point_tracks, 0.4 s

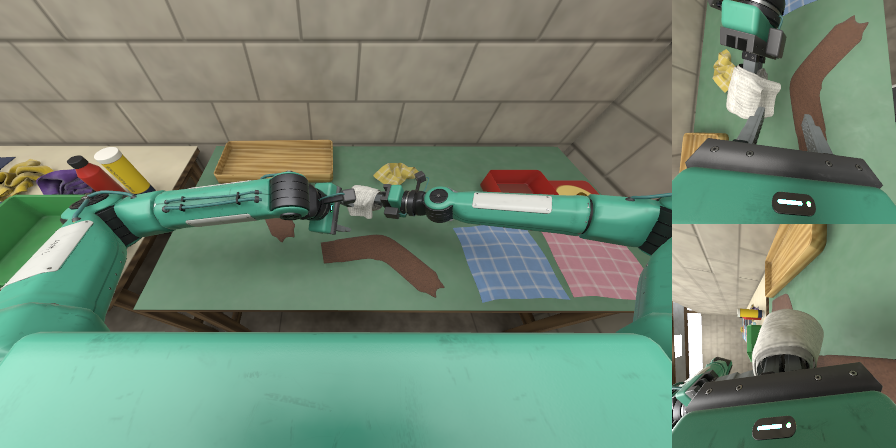R 83 -73 666, -84 -13 53, 45 36 81, 4. L 29 -19 593, 56 16 82, -14 99 -10, 56. Base. Head 0 54. Camera 661, 0 -58 -81
0: (403.1, 201.4, 0.603)
1: (361.3, 196.4, 0.656)
2: (364.2, 200.1, 0.676)
10: (318.0, 205.7, 0.495)
11: (344.2, 230.0, 0.589)
12: (347.9, 201.9, 0.596)
base: (0.000, 0.000, 0.000)
head: (0.002, 0.948)

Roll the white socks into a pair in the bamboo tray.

0: (403.1, 201.4, 0.603)
1: (361.5, 196.7, 0.658)
2: (363.9, 199.8, 0.674)
10: (317.5, 206.5, 0.494)
11: (343.8, 230.8, 0.588)
12: (347.5, 202.7, 0.596)
